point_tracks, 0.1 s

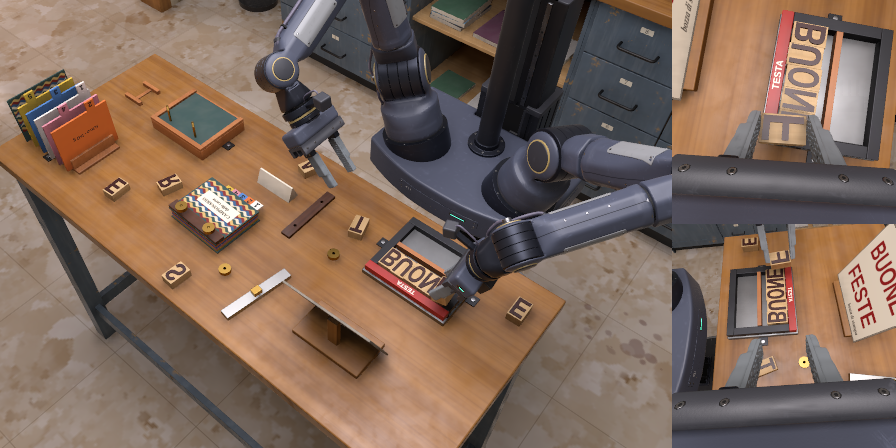R 7 -97 1281, 52 81 29, -64 59 -49, 46. L 206 114 1276, -39 35 85, 58 -63 52, 49. Base. Camera 1143, 0 -64 -77
0: (305.7, 119.3, 1.246)
1: (349.6, 163.2, 1.297)
2: (327.8, 182.1, 1.265)
10: (479.2, 263.9, 1.174)
11: (451.6, 270.5, 1.294)
12: (433.9, 294.7, 1.258)
base: (0.000, 0.000, 0.000)

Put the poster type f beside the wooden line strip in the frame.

0: (305.8, 119.3, 1.246)
1: (349.7, 163.3, 1.297)
2: (327.9, 182.1, 1.265)
10: (466.8, 240.7, 1.208)
11: (439.7, 249.5, 1.326)
12: (424.1, 268.8, 1.296)
